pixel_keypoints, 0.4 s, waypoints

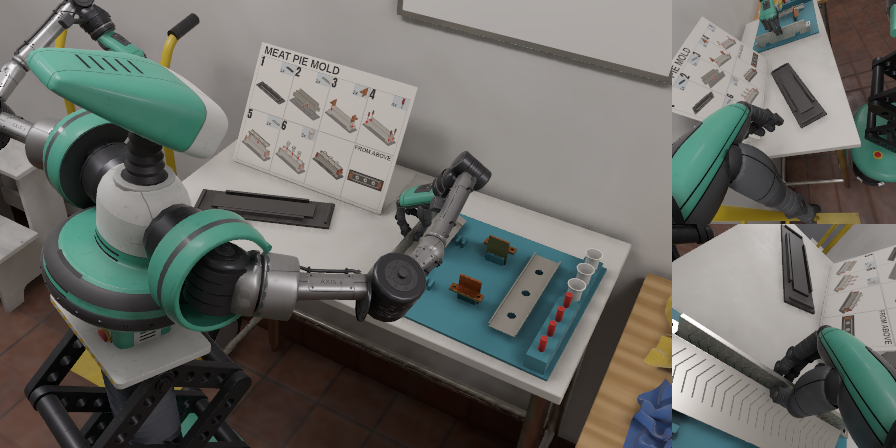R 162 21 1650, -2 78 63, -84 -35 41, 2, tips 15 36 124, 24 52 125, 6 53 124, -10 40 65, -21 39 59. L -472 -293 1744, -7 90 43, -98 -15 15, 96, tips 15 12 123, 21 -106 124, 4 -106 125, -13 -107 122, -28 -104 102. Base. Camera 1105, 2 -78 -63

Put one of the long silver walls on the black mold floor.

R580433492578503493572499492t503528488i496486494m499488493r500500496l501501496 L289226500 B500500500
